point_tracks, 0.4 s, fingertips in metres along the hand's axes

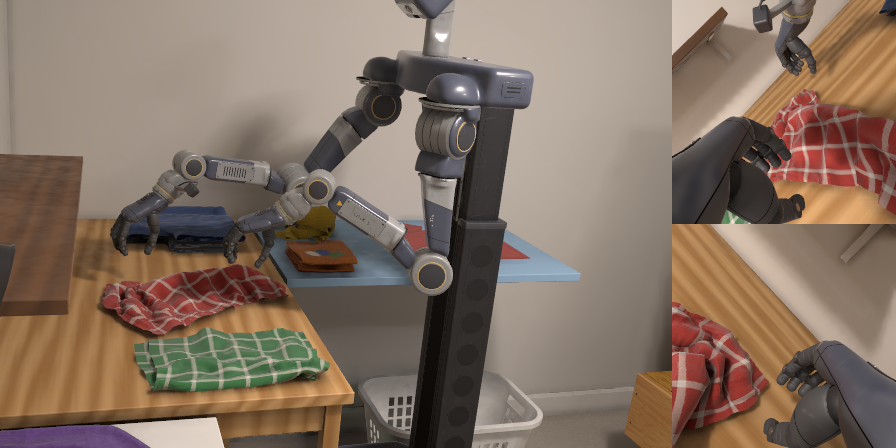R -472 60 1780, -16 96 23, -84 -1 -55, 40, tips 15 19 124, 21 74 126, 4 74 125, -13 75 122, -28 77 109. L -199 77 1665, -27 92 27, 96 27 3, 40, tips 15 -19 124, 21 -75 125, 4 -74 125, -12 -75 121, -27 -77 109. Base. Camera 1493, 9 -96 -27
0: (140.3, 199.3, 1.753)
1: (147.5, 248.3, 1.796)
2: (122.6, 248.5, 1.763)
3 thumb: (0.015, 0.019, 0.124)
4 index: (0.021, 0.074, 0.126)
5 middle: (0.004, 0.074, 0.125)
6 ring: (-0.013, 0.075, 0.122)
7 little: (-0.028, 0.077, 0.109)
10: (258.1, 207.5, 1.633)
11: (258.2, 261.6, 1.666)
12: (231.9, 254.3, 1.665)
13 thumb: (0.015, -0.019, 0.124)
14 index: (0.021, -0.075, 0.125)
15 middle: (0.004, -0.074, 0.125)
16 ring: (-0.012, -0.075, 0.121)
17 little: (-0.027, -0.077, 0.109)
base: (0.000, 0.000, 0.000)

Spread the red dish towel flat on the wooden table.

0: (138.5, 202.0, 1.747)
1: (146.5, 251.0, 1.791)
2: (121.5, 251.6, 1.759)
3 thumb: (0.015, 0.019, 0.125)
5 middle: (0.004, 0.075, 0.125)
7 little: (-0.027, 0.077, 0.109)
10: (231.8, 211.6, 1.582)
11: (234.7, 267.1, 1.617)
12: (206.7, 262.2, 1.605)
13 thumb: (0.015, -0.018, 0.124)
16 ring: (-0.012, -0.075, 0.122)
